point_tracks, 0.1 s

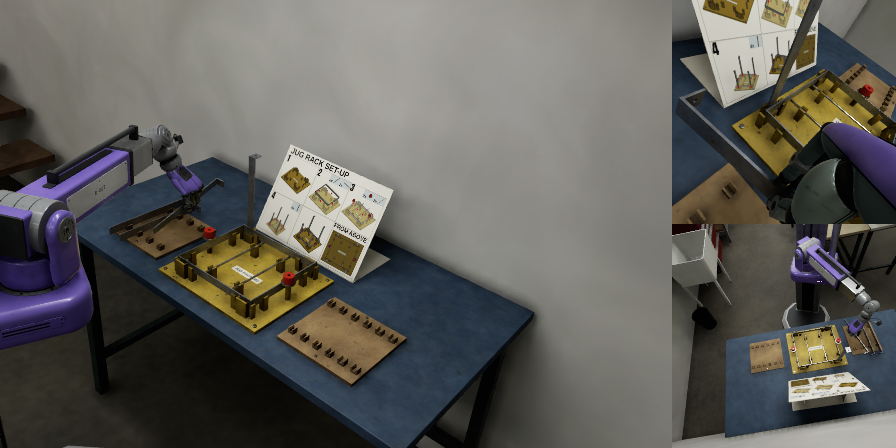R -448 -70 1973, -20 68 71, 88 44 -17, 0, tips 15 39 122, 20 54 121, 5 53 123, -12 52 119, -27 75 108. Base. Camera 1105, 9 -86 -50
0: (190.7, 171.6, 1.888)
1: (186.6, 198.8, 1.975)
2: (192.0, 201.6, 1.971)
3: (0.015, 0.039, 0.122)
4: (0.020, 0.054, 0.121)
5: (0.005, 0.053, 0.123)
6: (-0.012, 0.052, 0.119)
7: (-0.027, 0.075, 0.108)
base: (0.000, 0.000, 0.000)

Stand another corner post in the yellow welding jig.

0: (202.0, 169.4, 1.857)
1: (195.2, 193.5, 1.950)
2: (201.1, 196.2, 1.950)
3: (0.016, 0.051, 0.117)
4: (0.021, 0.048, 0.119)
5: (0.005, 0.049, 0.121)
6: (-0.012, 0.051, 0.118)
